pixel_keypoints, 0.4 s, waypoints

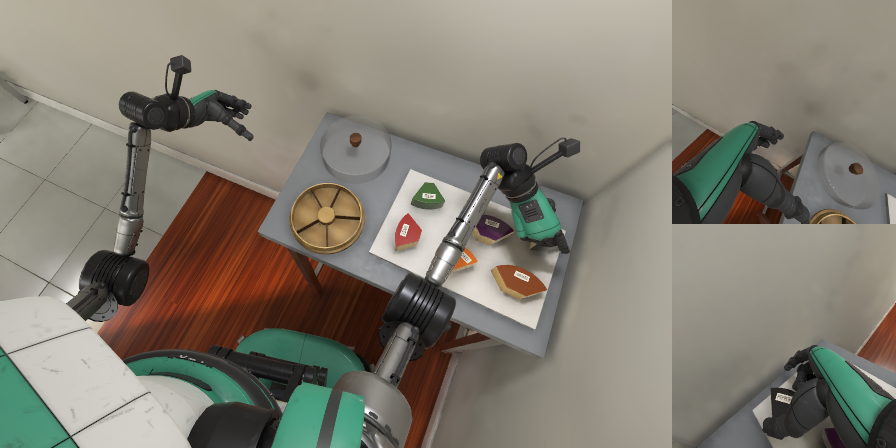R 468 11 754, 70 22 68, 8 92 -38, 52, tips 15 2 124, 15 93 125, 6 43 74, -10 40 66, -21 39 60. L -199 -230 795, 78 28 57, 21 73 -65, 96, tips 15 12 123, 21 -106 124, 4 -106 125, -13 -107 122, -28 -104 102. Base. Camera 819, -6 -38 -92

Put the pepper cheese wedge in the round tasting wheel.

R700487509713486506722528510t500501500i500499500m500500500r500500500l500500501 L357306501 B500500500
